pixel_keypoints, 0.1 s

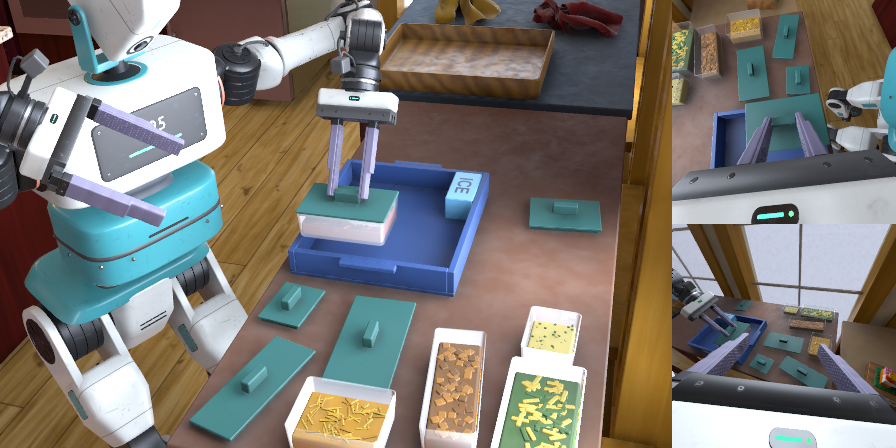R -223 -59 1083, 88 36 31, -3 70 -72, 128. L 20 -57 1405, -11 99 1, -95 -11 28, 43. Base. Camera 839, -6 -85 -53

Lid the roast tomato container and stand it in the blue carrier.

R239377500338378500318490500 L519347502496450501526454503 B500500500
